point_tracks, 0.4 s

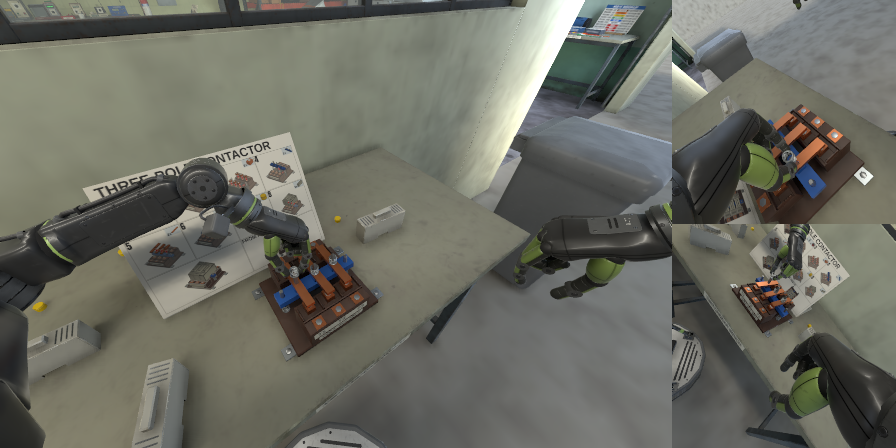R 304 90 372, 0 72 70, -86 -36 37, 18, tips 15 24 124, 15 70 125, 6 44 74, -10 40 66, -21 39 60. L -82 88 491, 7 85 52, -95 21 -21, 5, tips 15 -31 124, 16 -59 125, 7 -44 66, -10 -41 59, -21 -41 53. Base. Camera 535, 0 -72 -69
0: (598.9, 226.2, 0.289)
1: (554.7, 289.4, 0.365)
2: (524.8, 277.8, 0.379)
3: (0.015, 0.024, 0.124)
4: (0.015, 0.070, 0.125)
5: (0.006, 0.044, 0.074)
6: (-0.010, 0.040, 0.066)
7: (-0.021, 0.039, 0.060)
10: (282.2, 214.7, 0.429)
11: (286.9, 269.5, 0.489)
12: (299.6, 266.3, 0.494)
13: (0.015, -0.031, 0.124)
14: (0.016, -0.059, 0.125)
15: (0.007, -0.044, 0.066)
16: (-0.010, -0.041, 0.059)
17: (-0.021, -0.041, 0.053)
base: (0.000, 0.000, 0.000)

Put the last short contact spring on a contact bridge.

0: (598.8, 226.2, 0.289)
1: (554.6, 289.4, 0.365)
2: (525.0, 277.9, 0.379)
10: (283.3, 220.5, 0.439)
11: (289.0, 273.2, 0.499)
12: (298.9, 270.7, 0.503)
13: (0.016, -0.037, 0.122)
14: (0.017, -0.054, 0.123)
15: (0.007, -0.044, 0.065)
16: (-0.010, -0.041, 0.058)
17: (-0.021, -0.040, 0.054)
base: (0.000, 0.000, -0.001)
